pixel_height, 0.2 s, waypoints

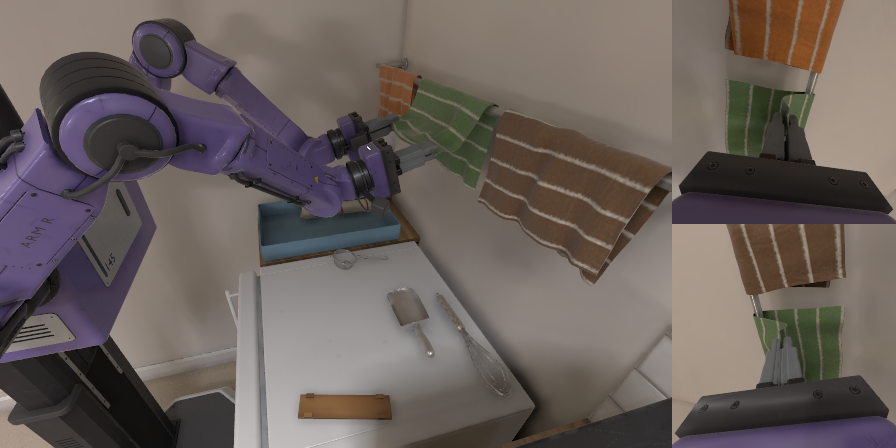R 166 215 544, 94 -27 22, 26 96 6, 3. L 127 215 723, 94 -27 21, -26 -96 -6, 8. Base. Camera 644, -1 57 82, 100 2 0

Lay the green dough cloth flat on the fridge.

R420136456498500510499 L384110456497501510496 B500500500
